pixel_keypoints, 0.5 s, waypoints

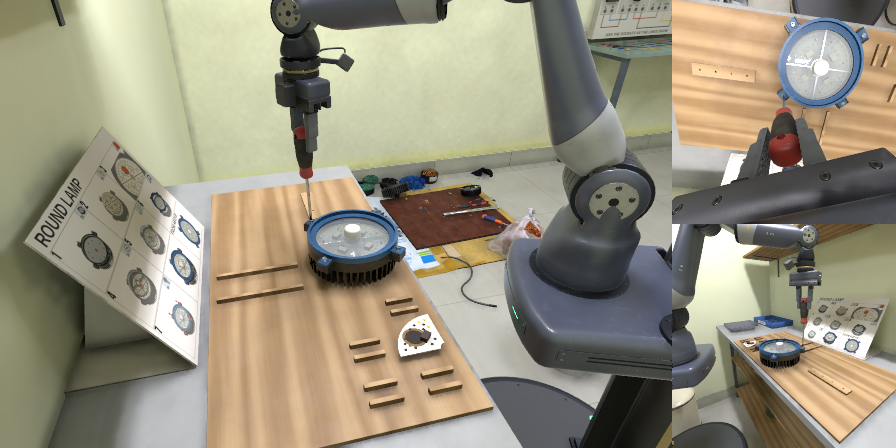R -58 -154 823, 2 85 52, 60 40 -69, 31. Camera 545, -2 -85 -52

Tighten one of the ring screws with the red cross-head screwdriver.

R464280505474372502462382507
